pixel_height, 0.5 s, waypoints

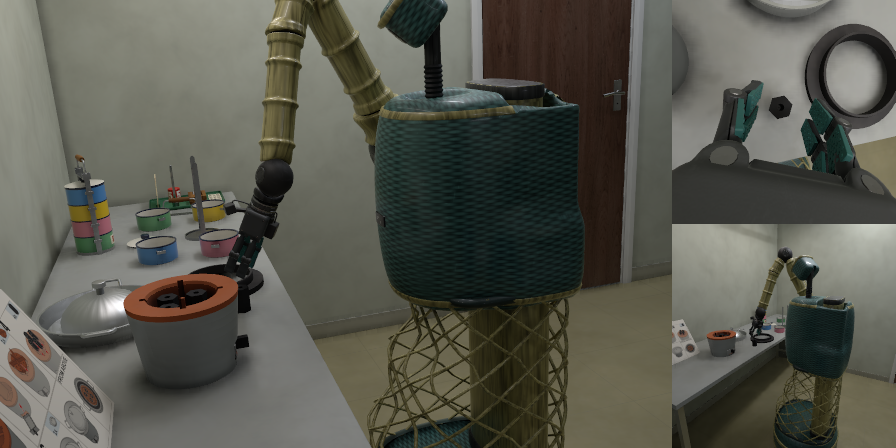R -267 517 1534, -44 89 8, 17 0 99, 62. Base. Camera 639, -2 27 96, 100 8 0

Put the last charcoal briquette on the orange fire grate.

R233280077500503500500 B500500500
